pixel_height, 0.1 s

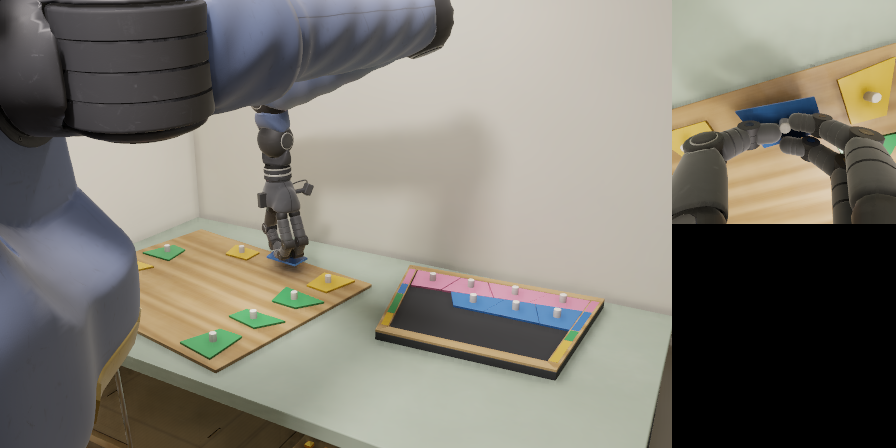R -120 558 1376, 4 100 -2, 52 -4 -85, 2, tips 0 -15 158, 15 14 160, -15 6 158. Base. Camera 600, 0 33 94, 100 0 0

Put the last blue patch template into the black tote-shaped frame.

R295252055501531500498t500506497i500493497m500500500 B500500500
